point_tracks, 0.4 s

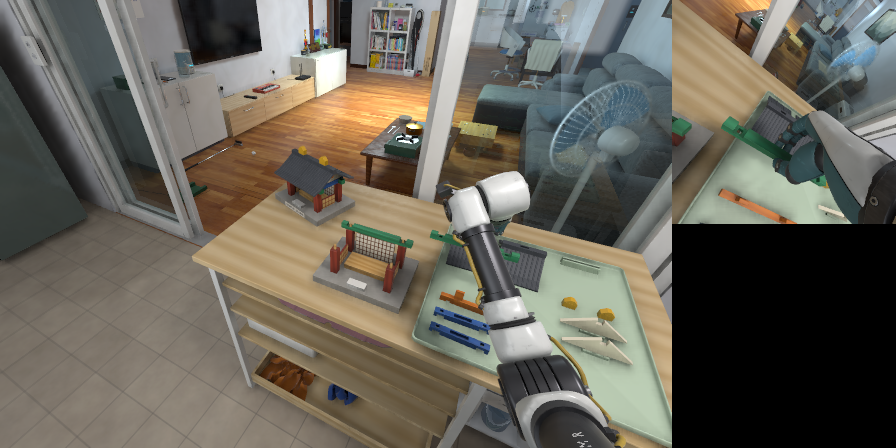R 328 45 743, -1 80 61, 47 -53 70, 11, tips 15 33 124, 24 59 126, 7 59 125, -10 42 57, -21 40 52. Base. Camera 630, 1 -80 -60
0: (487.4, 199.4, 0.670)
1: (471.2, 245.5, 0.732)
2: (473.3, 238.0, 0.754)
3: (0.015, 0.033, 0.124)
4: (0.024, 0.059, 0.126)
5: (0.007, 0.059, 0.125)
6: (-0.010, 0.042, 0.057)
7: (-0.021, 0.040, 0.052)
base: (0.000, 0.000, 0.000)

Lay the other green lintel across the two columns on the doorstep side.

0: (445.1, 193.8, 0.662)
1: (432.9, 239.6, 0.728)
2: (434.9, 234.8, 0.742)
3: (0.016, 0.047, 0.119)
4: (0.022, 0.052, 0.123)
5: (0.006, 0.052, 0.122)
7: (-0.021, 0.041, 0.051)
